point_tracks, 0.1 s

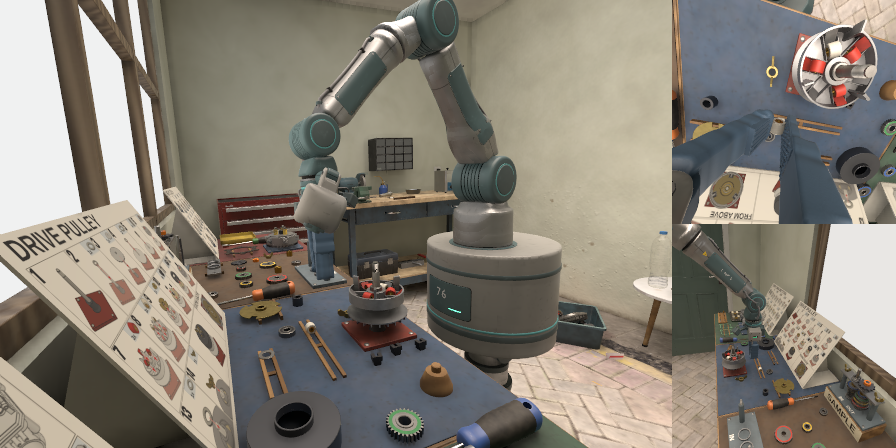R -22 90 610, 7 99 10, 29 7 -95, 15. Base. Camera 300, -5 -99 -16
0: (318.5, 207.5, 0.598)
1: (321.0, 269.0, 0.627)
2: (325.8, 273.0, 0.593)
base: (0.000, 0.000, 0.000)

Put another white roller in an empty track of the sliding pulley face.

0: (327.4, 203.9, 0.588)
1: (329.0, 267.1, 0.613)
2: (339.6, 269.2, 0.590)
